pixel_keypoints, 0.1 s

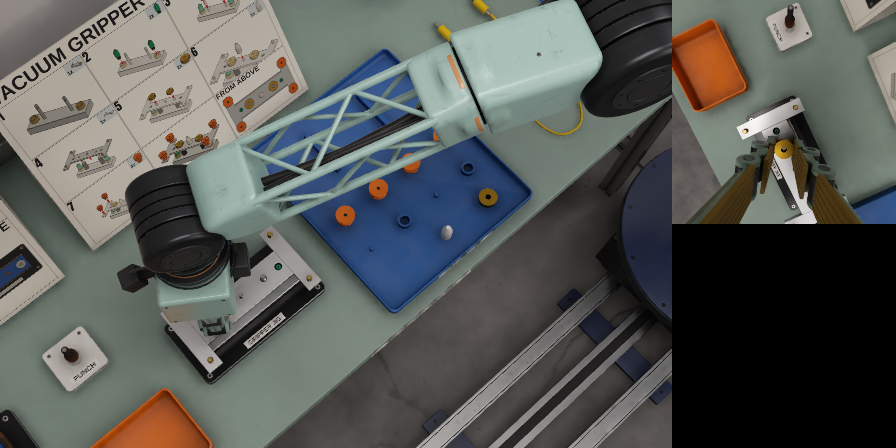R -161 115 1241, 0 35 94, -13 -93 35, 26. Base. Camera 1301, 0 -36 -93

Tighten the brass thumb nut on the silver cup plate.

R368587500381645501380607498
